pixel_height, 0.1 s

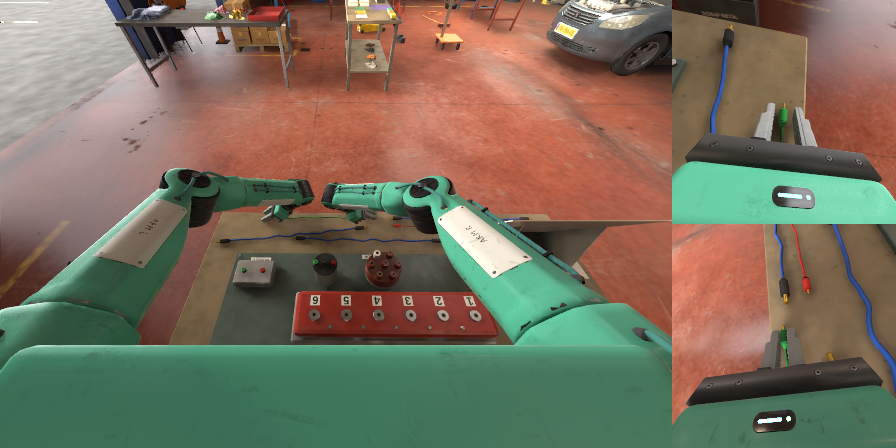R 150 692 567, 77 63 11, 1 17 -99, 10. L -277 688 561, -77 64 2, 2 0 100, 26. Base. Head 0 53. Camera 709, 0 80 60, 100 0 0

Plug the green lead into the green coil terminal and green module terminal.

R372214016501500500490 L263211041500500500519 B500500500
